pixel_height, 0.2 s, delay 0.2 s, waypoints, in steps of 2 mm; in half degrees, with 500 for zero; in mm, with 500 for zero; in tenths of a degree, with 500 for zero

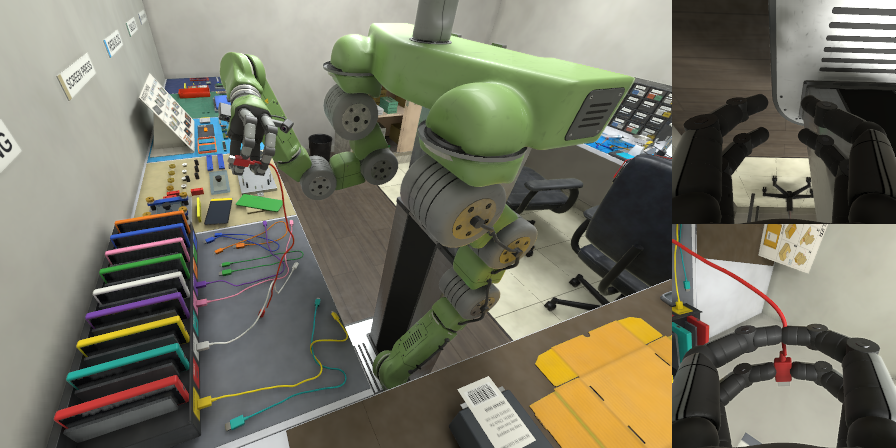R -128 252 462, 24 35 -90, 44 -87 -22, 0, tips 19 -7 130, 18 4 130, -18 13 129, -18 -15 129. L 239 1033 398, 25 96 9, -35 0 94, 30, tips 18 23 147, 18 -23 147, -18 -23 147, -18 23 147. Base. Camera 1495, 3 63 78, 100 -4 0

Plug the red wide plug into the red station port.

R262093677487497497500t500517487i500475478m500475482r500525483 L396398231500500500499t500500499i500500500m500500500r500500501 B499499500
